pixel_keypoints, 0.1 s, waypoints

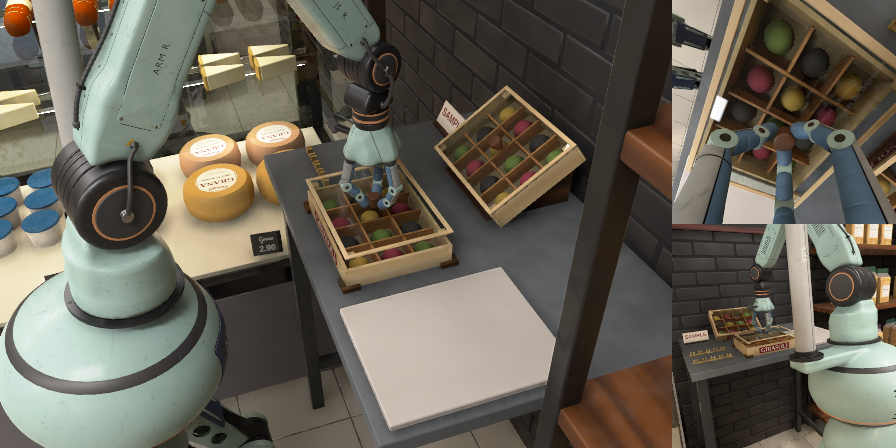R 67 -45 1138, 7 79 61, 96 -22 18, 18, tips 0 -17 145, 15 8 146, -15 9 145. Base. Camera 732, -7 -79 -61

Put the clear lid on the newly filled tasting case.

R535376503531467504543462502t500521488i474485482m526484482 B500500500
